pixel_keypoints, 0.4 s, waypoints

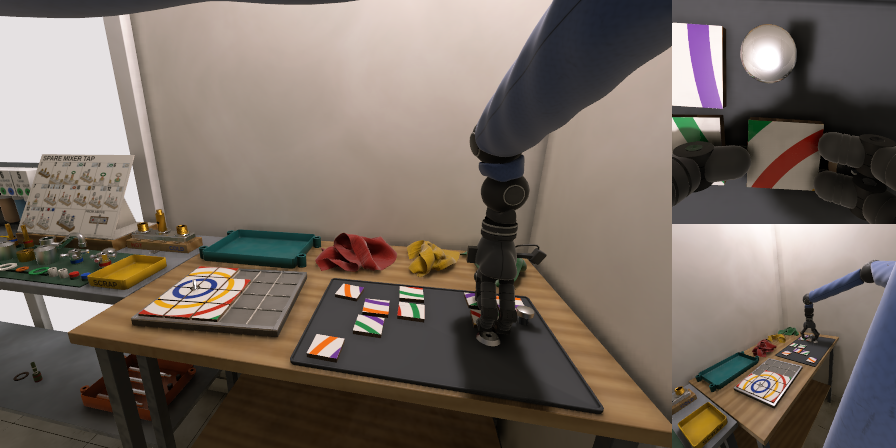R 307 192 642, 2 95 30, -24 29 -93, 46, tips 0 -35 159, 15 33 160, -15 33 160. Base. Camera 390, -1 -96 -29

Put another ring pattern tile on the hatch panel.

R656553497646623487651645508t500505499i500498499m500497499 B500501500
